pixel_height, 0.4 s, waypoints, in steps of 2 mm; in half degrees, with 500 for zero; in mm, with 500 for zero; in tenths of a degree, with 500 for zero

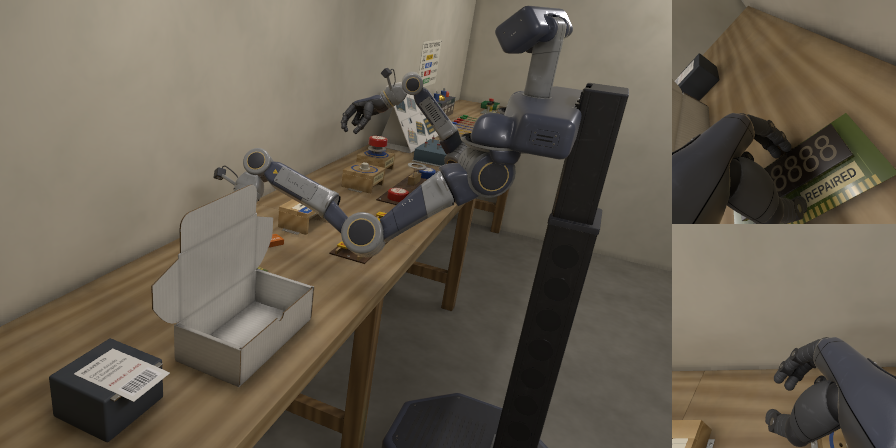R 85 411 1812, -42 79 -45, -73 0 68, 30, tips 15 25 124, 24 69 125, 6 70 125, -10 40 66, -22 39 60. L -215 611 1219, 0 100 0, 54 0 84, 54, tips 15 -13 124, 24 -81 125, 6 -82 125, -10 -40 66, -21 -39 60. Base. Camera 1495, 3 38 92, 100 -9 0

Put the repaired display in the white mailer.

R350127542500500500501t500499500i500500500m500500500r499500500l500500500 L220257442500500500493t500497500i500505500m500505500r500500500l500500500 B500500500
